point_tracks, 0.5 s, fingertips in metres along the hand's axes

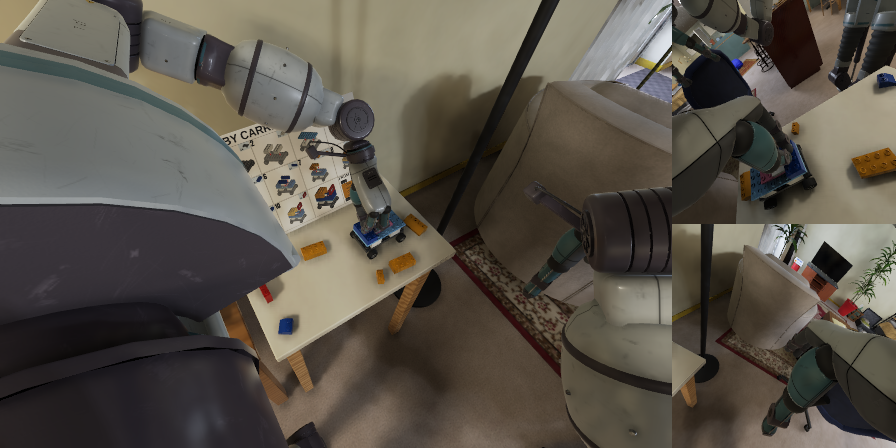R 382 76 514, 0 60 80, 85 -42 31, 119, tips 21 -14 152, 30 130 154, 6 130 155. L 76 2 755, 1 60 80, -54 -67 51, 0, tips 21 -51 153, 30 -64 154, 6 -62 153. Base. Head 58 53. Camera 1457, 0 -60 -80
0: (611.0, 226.1, 0.418)
1: (532.9, 287.5, 0.492)
2: (583.7, 249.5, 0.536)
3 thumb: (0.021, -0.014, 0.152)
4 index: (0.030, 0.130, 0.154)
5 middle: (0.006, 0.130, 0.155)
10: (369.6, 190.8, 0.659)
11: (363.2, 221.0, 0.760)
12: (367.9, 226.4, 0.750)
13 thumb: (0.021, -0.051, 0.153)
14 index: (0.030, -0.064, 0.154)
15 middle: (0.006, -0.062, 0.153)
base: (0.000, 0.000, 0.000)
head: (1.021, 0.930)

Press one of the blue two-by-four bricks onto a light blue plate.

0: (610.9, 226.1, 0.418)
1: (532.8, 287.5, 0.492)
2: (583.6, 249.5, 0.536)
10: (368.8, 195.4, 0.672)
11: (362.5, 224.5, 0.773)
12: (367.1, 229.8, 0.763)
13 thumb: (0.023, -0.069, 0.146)
14 index: (0.029, -0.052, 0.149)
15 middle: (0.007, -0.058, 0.152)
